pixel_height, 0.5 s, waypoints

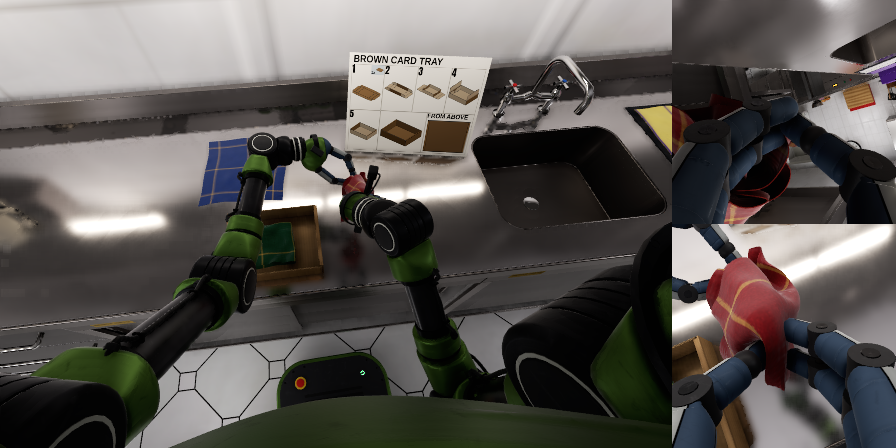R 68 593 387, 15 76 64, 97 0 -23, 0, tips 0 -11 147, 12 7 148, -12 6 148. L 41 652 500, 82 47 -32, 51 -37 77, 0, tips 0 6 146, 12 0 146, -12 -5 148. Base. Camera 813, 0 88 48, 100 0 0

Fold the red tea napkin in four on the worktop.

R364200218500500501540t500481499i500522499m500523499 L350176165t500485492i500509495m500515493 B500500500
